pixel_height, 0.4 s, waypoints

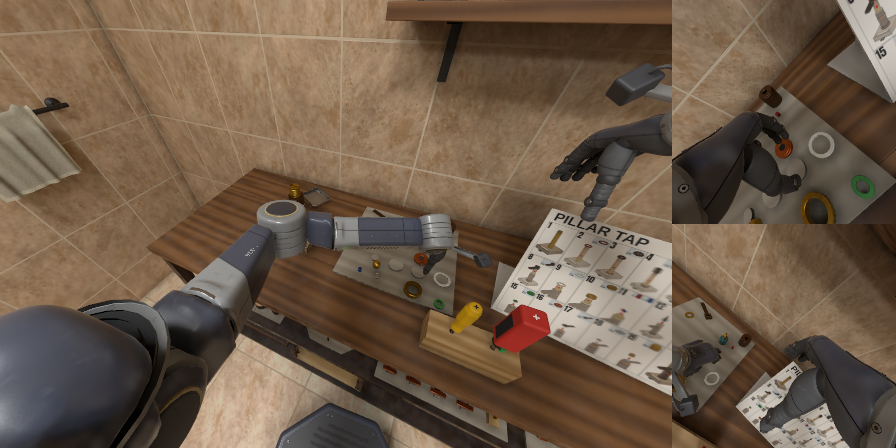R 401 225 310, 0 100 0, 31 0 95, 96, tips 15 -12 123, 21 106 124, 4 106 125, -13 107 122, -28 104 102. L 276 534 391, 0 100 0, -60 0 -80, 57, tips 15 -11 125, 24 -82 126, 7 -82 126, -10 -40 66, -21 -39 60. Base. Head 18 44. Camera 613, 0 70 72, 100 0 0

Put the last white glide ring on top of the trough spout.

R573191388 L446272056500515500501t500500500i500500500r500500500l500500500 B500500500
